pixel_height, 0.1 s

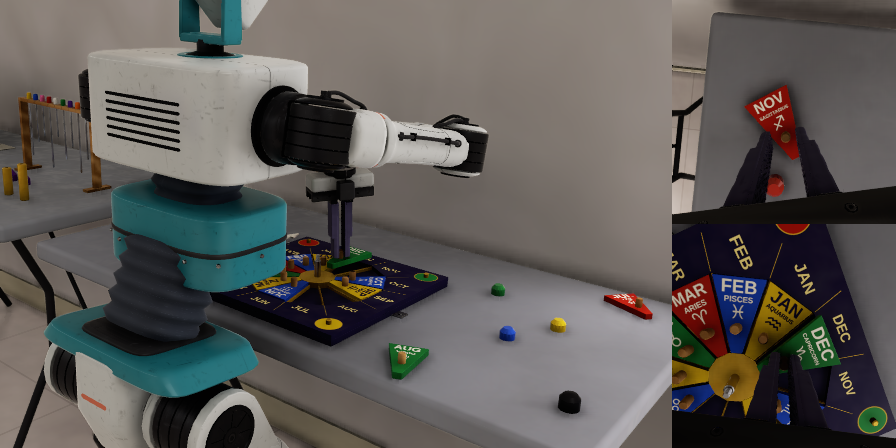R 28 512 1501, 4 100 5, 95 -6 32, 11. L -262 520 1966, 9 98 19, 91 0 -41, 30. Base. Camera 573, 1 29 96, 100 -4 0

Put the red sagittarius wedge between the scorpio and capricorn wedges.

R339253054500500500489 L229193048500500500500 B500500500
